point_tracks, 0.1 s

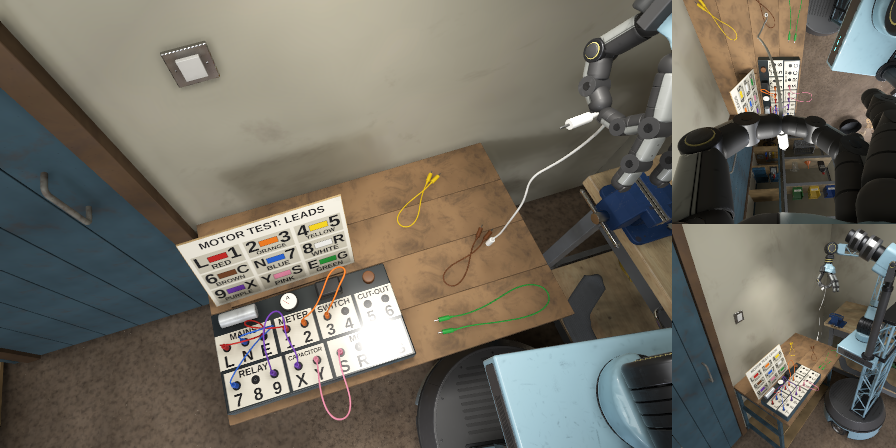R 336 -137 526, -19 53 82, 25 84 -48, 0, tips 0 -14 158, 30 95 176, 0 6 161, -30 95 176. Camera 1172, -6 -42 -91
0: (684.8, 27.5, 0.427)
1: (596.3, 109.2, 0.531)
2: (605.1, 120.5, 0.521)
3: (0.000, -0.014, 0.158)
4: (0.030, 0.095, 0.176)
5: (0.000, 0.006, 0.161)
6: (-0.030, 0.095, 0.176)

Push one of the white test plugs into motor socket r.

0: (687.6, 23.9, 0.423)
1: (597.9, 106.9, 0.527)
2: (606.8, 118.2, 0.517)
3: (0.000, -0.009, 0.155)
4: (0.030, 0.096, 0.176)
5: (0.000, -0.004, 0.155)
